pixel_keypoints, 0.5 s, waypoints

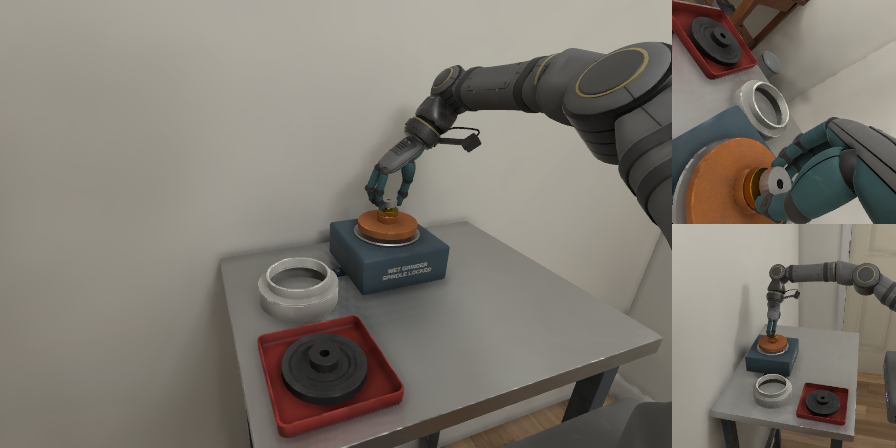R 97 -41 683, -7 85 51, -91 16 -38, 25, tips 13 20 105, 17 57 106, 3 57 106. Base. Camera 374, 2 -91 -41

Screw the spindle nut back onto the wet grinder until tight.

R556365522558466481543462521t502520494i500488496m500495498 B500500500
